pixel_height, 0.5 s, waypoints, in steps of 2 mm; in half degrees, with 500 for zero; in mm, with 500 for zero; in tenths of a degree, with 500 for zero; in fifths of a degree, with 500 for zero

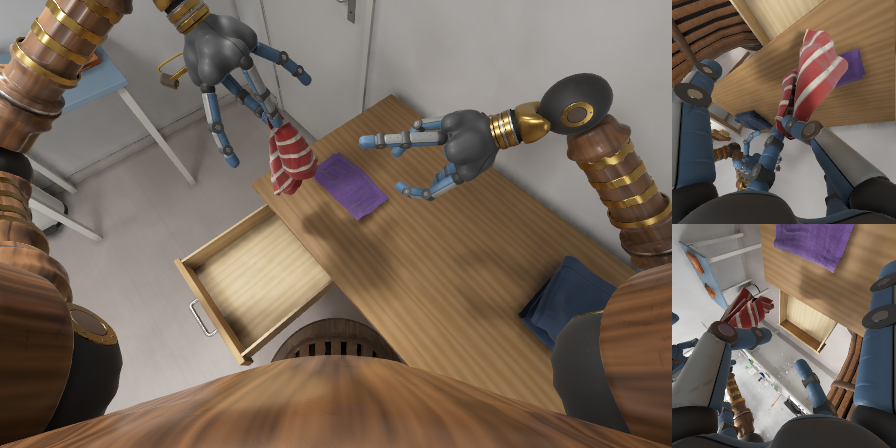R 137 480 374, -73 67 12, 6 24 -97, 55, tips 0 -38 179, 143 0 160, 0 37 179, -145 0 158. L -130 409 443, 48 86 -18, -68 49 55, 0, tips 0 10 182, 115 0 177, 0 -9 184, -115 0 177. Base. Head 0 63. Camera 1592, 0 89 45, 100 0 0

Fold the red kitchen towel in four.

R398176547498510513501t500500500i504500496m500500500r500500500 L271114594521525508500t500457467i500500500m500560448r499500500 B500500500 E501500
